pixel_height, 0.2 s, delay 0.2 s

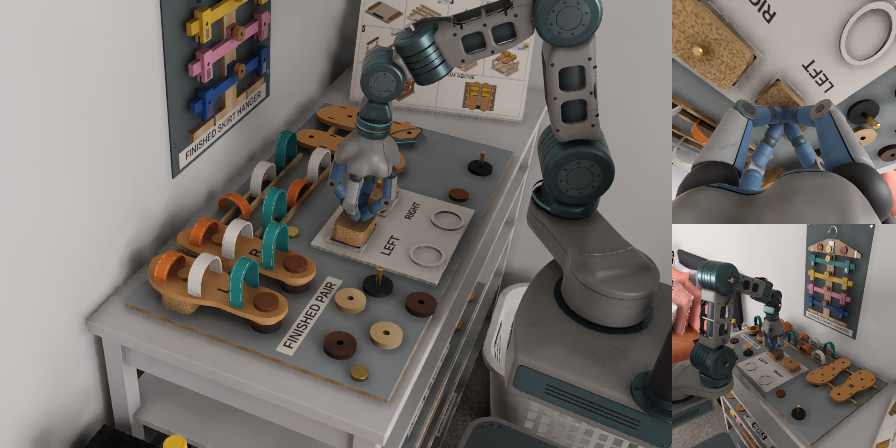R 88 806 1151, -7 100 -1, -39 -4 -92, 5, tips 0 -13 156, 12 0 155, 0 11 155, -11 0 155. Base. Camera 876, 4 59 81, 100 -6 0

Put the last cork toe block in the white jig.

R355211067501500495495t500507497i490500495m502490495r509500495 B500500500
